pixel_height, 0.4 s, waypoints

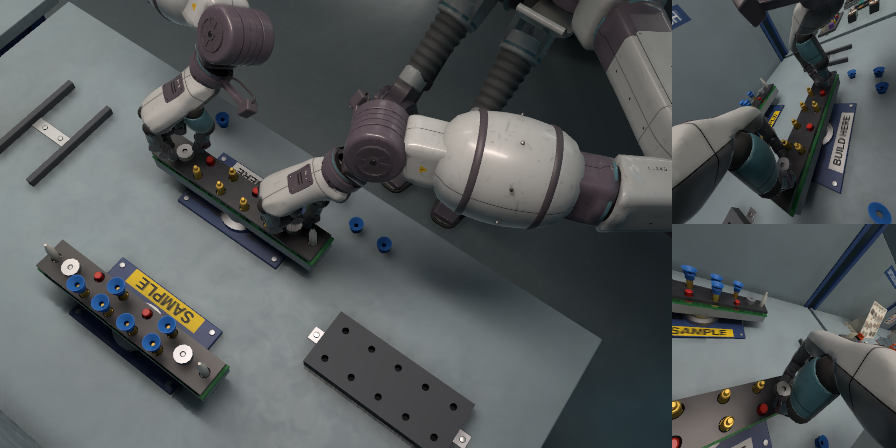R -236 956 619, 0 100 0, -98 0 -20, 10, tips 20 36 153, 23 78 155, 9 55 80. L -50 956 485, 0 100 -2, 98 0 19, 9, tips 23 -38 153, 24 -79 154, 8 -55 80. Base. Camera 1058, 2 89 45, 100 -2 0

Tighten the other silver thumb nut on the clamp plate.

R183149102501503501501t501500500i500502500m500500501 L293222100501503500501t500502500i499499500m500501502 B500500500
